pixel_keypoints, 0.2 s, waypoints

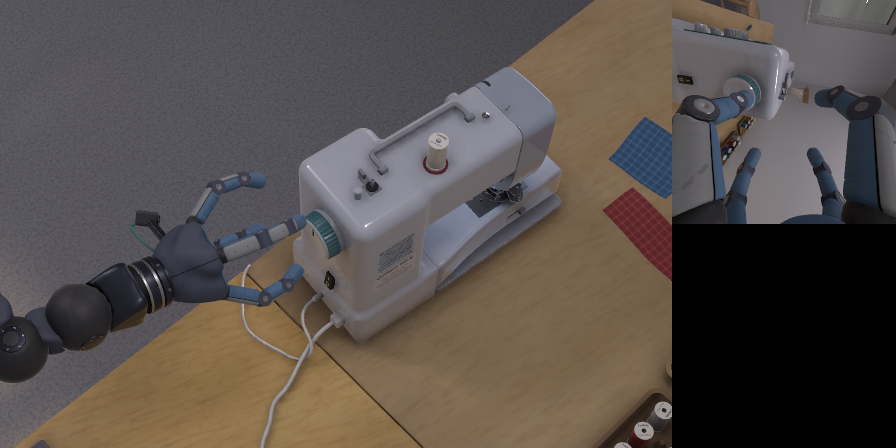R -73 5 1312, 81 -38 46, 46 -9 -88, 96, tips 0 -56 147, 56 0 146, 0 56 147, -56 0 147. Base. Camera 1434, 0 -53 -85

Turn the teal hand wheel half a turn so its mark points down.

R353570510420497505461505502t500500500i500500501m500500500r500500500 B500500500
